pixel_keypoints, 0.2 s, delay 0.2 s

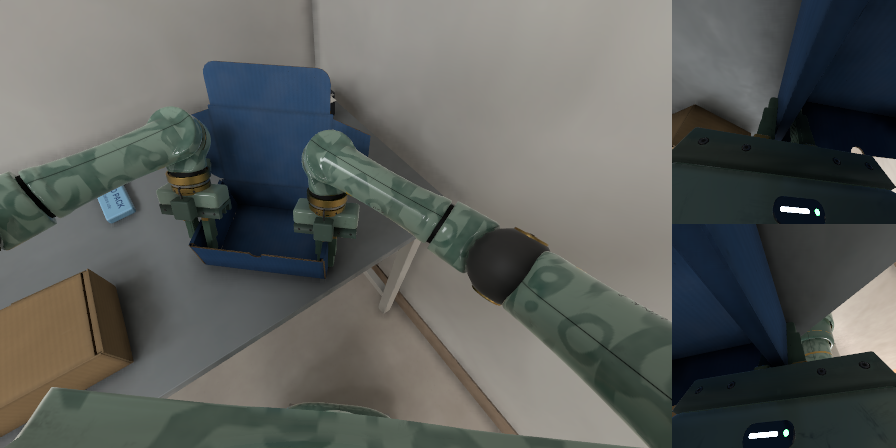R -20 68 584, -4 82 57, 99 10 -9, 9. L -255 39 581, -2 87 50, 99 8 -11, 18. Base. Camera 545, 0 -56 -83

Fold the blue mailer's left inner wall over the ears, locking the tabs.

R489477515484554506494555507 L351443499374529500362527499
